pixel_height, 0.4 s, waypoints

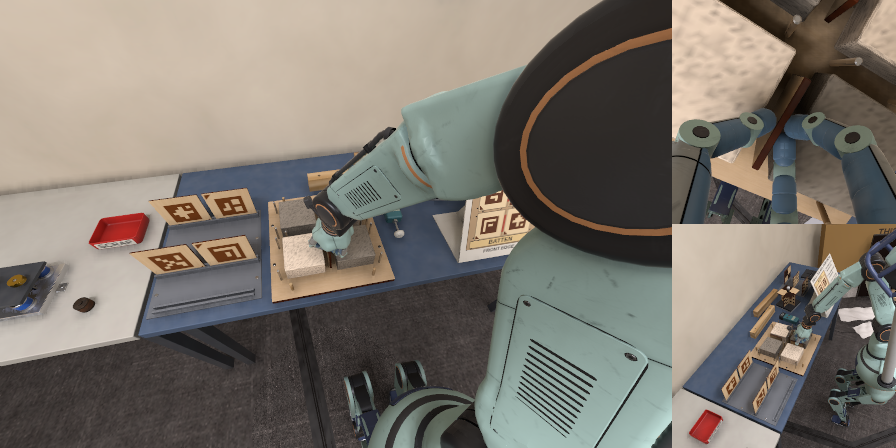R -17 555 354, -10 96 26, 98 4 22, 7, tips 0 -16 147, 6 5 146, -9 6 145. Base. Head -12 53. Camera 627, 0 79 61, 100 0 0

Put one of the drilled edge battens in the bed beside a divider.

R329242081500500500505t500500500i506502501m497501501 B500500500 E499500
